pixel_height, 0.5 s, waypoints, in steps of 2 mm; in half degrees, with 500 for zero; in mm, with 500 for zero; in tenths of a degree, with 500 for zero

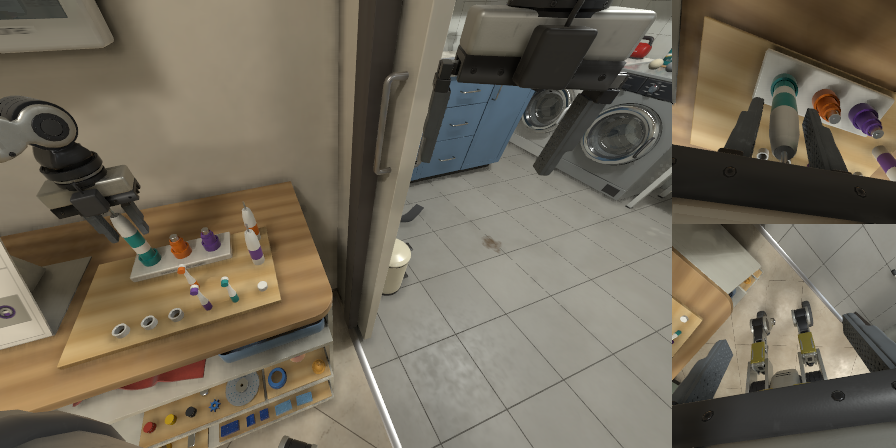R 162 134 245, 0 100 0, 98 0 -22, 110. L -402 344 332, 0 100 0, 89 0 45, 40. Base. Camera 1303, 0 70 71, 100 0 0

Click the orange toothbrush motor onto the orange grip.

L102189527500501500500 B500500500
